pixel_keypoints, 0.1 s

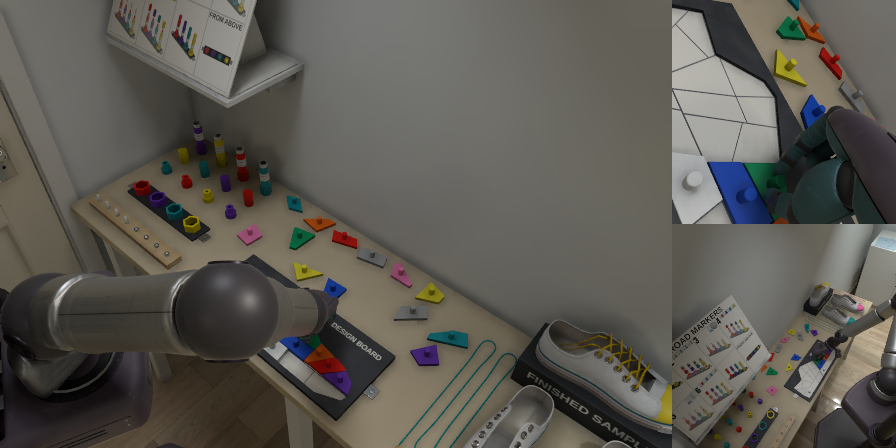R -54 212 1117, -1 73 69, 13 -68 72, 6, tips 15 31 124, 16 59 126, 7 45 64, -10 42 58, -22 41 52. Camera 955, 1 -72 -69

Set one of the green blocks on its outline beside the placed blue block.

R470587487470657486473637490t500498500i499507499m500497505r501497504l500499503
